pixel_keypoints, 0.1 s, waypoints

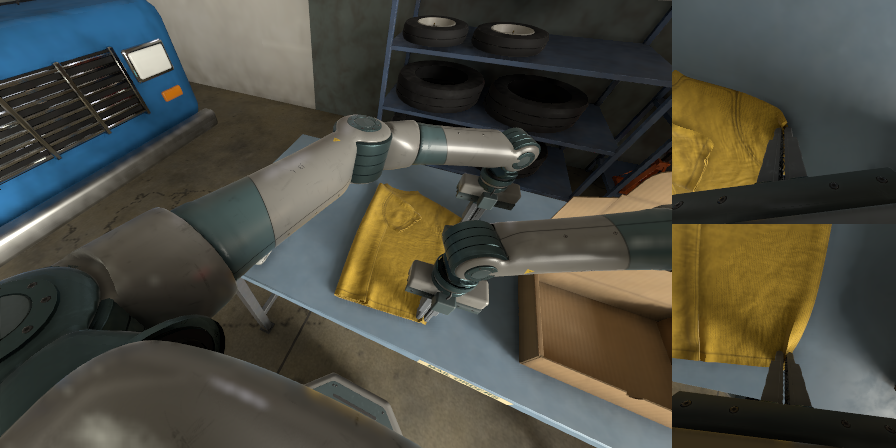R 198 203 555, 0 64 77, 94 27 -22, 4. L 372 9 715, 0 64 77, 94 27 -22, 3. Base. Head 25 50. Camera 571, 0 -64 -77

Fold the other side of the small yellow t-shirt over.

R603599503582630501589635504 L644460502628505503623503501 B500501500 E499500
